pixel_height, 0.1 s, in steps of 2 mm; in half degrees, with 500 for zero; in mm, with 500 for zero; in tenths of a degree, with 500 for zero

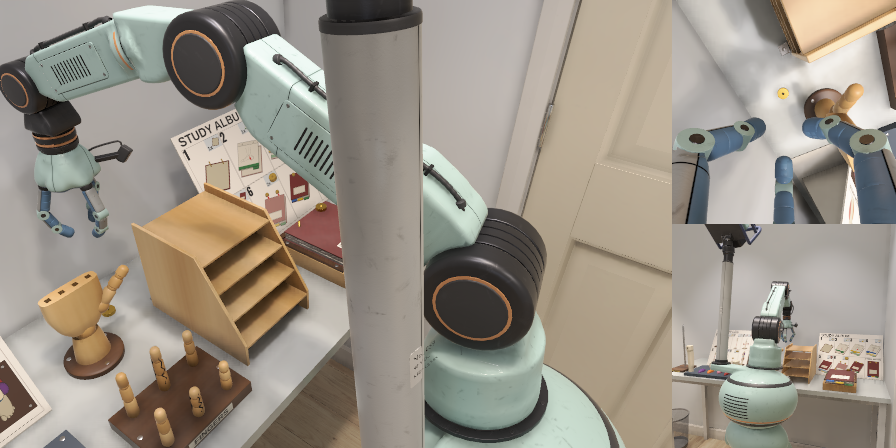R -422 523 713, 1 100 -1, -2 -1 -100, 39, tips 0 -28 146, 24 14 146, -24 14 147. Base. Camera 1482, 1 59 81, 100 -1 0

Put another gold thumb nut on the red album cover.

R088250453500472501501t500499500i500500500m500500500
